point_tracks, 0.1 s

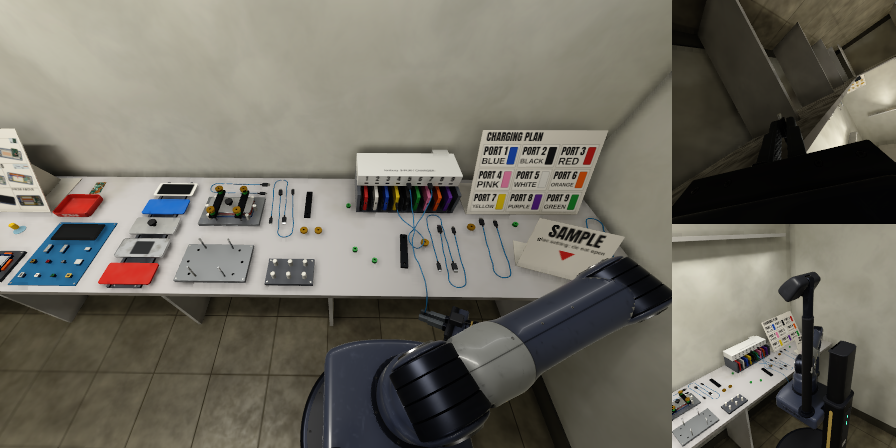R 279 291 827, -83 -17 53, -53 52 -67, 11. Base. Head 0 52. Camera 1541, 0 -61 -79
0: (464.0, 329.1, 0.763)
1: (424.2, 311.0, 0.837)
2: (421.2, 318.3, 0.816)
base: (0.000, 0.000, 0.000)
head: (0.000, 0.909)

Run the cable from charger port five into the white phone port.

0: (464.0, 329.1, 0.763)
1: (423.7, 312.2, 0.833)
2: (421.7, 317.0, 0.820)
head: (-0.003, 0.906)
